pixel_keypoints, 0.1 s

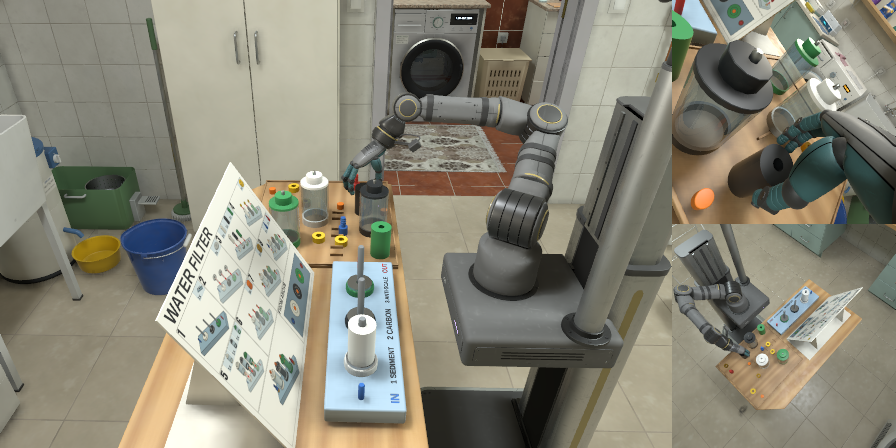R 69 -91 1247, 0 84 55, -95 18 -27, 54, tips 12 6 105, 20 73 106, 5 73 106. Base. Camera 684, 0 -84 -55

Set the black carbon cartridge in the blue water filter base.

R528381504539445503514452504t500507500i499498500m500496499 B500500500
